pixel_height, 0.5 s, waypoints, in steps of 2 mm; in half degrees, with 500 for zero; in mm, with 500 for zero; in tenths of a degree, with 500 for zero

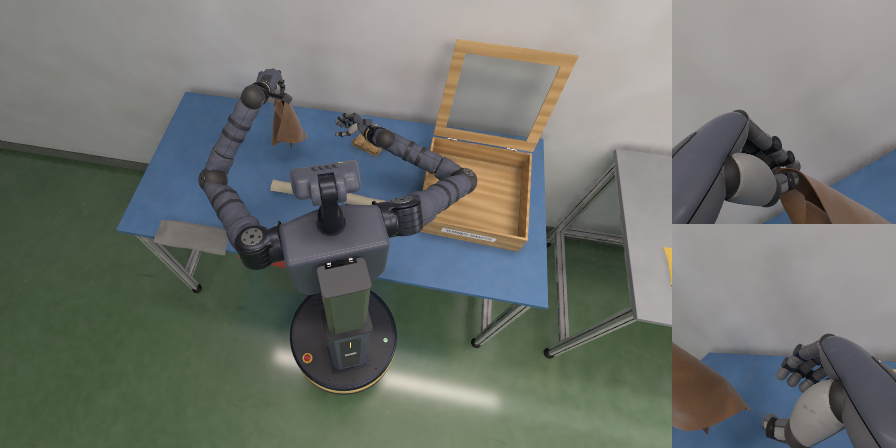R -36 1269 1097, -88 47 8, 5 -9 99, 40, tips 15 20 124, 21 74 125, 4 75 125, -13 75 121, -27 77 109. L -236 1083 1118, 10 91 40, -18 42 -89, 0, tips 16 -40 124, 24 -51 126, 4 -49 125, -12 -47 122, -28 -49 110. Base. Camera 2341, -3 88 47, 100 4 0

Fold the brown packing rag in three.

R338127536500500500499t500500500m500500499l500500500 L278078652496487502500t502482493i497512495m501504498
